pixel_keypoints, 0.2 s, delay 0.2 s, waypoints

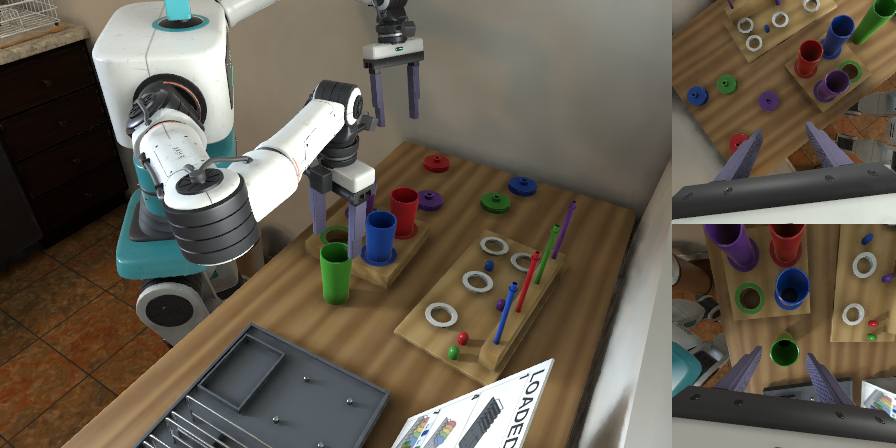R 1 25 906, 0 79 62, 68 45 -58, 80. L 142 -246 1168, 11 90 42, -89 28 -36, 80. Base. Camera 1578, 1 -79 -62

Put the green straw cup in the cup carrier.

R500449509481512508519552508 L557259501541346500578333500 B500500500
